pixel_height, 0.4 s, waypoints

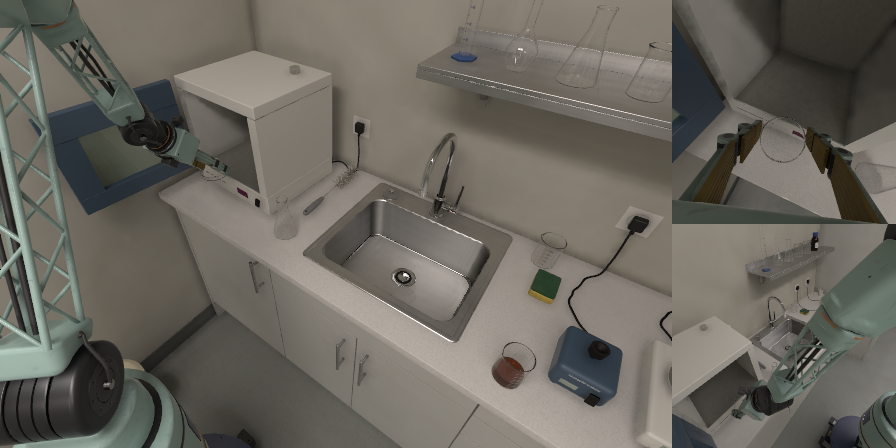R -421 674 1028, 24 77 59, 93 0 -37, 86. Camera 856, 0 67 74, 100 -1 0

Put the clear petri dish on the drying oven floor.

R236161146501500500491
